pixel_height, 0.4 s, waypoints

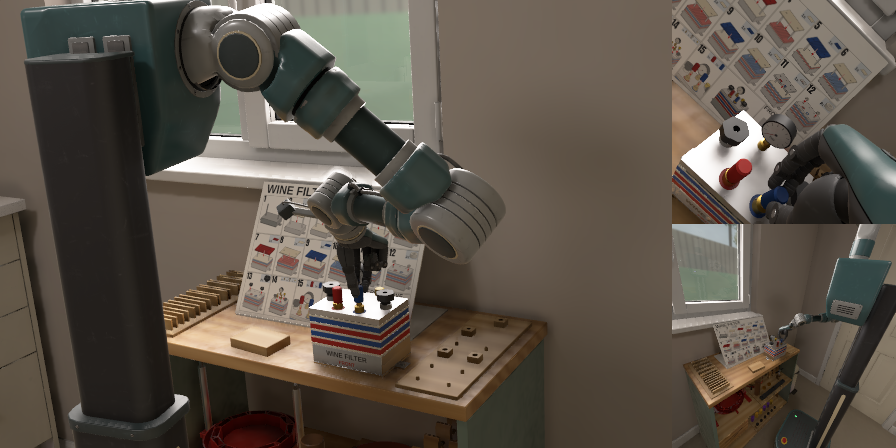R 0 542 1480, 0 100 3, 37 -3 93, 9, tips 14 34 125, 24 57 125, 6 58 125, -10 42 60, -22 41 54. Base. Camera 701, -2 27 96, 100 7 0

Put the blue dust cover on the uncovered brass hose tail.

R357291150500500500491t500505499i500496499m500497499l501500500 B500500500
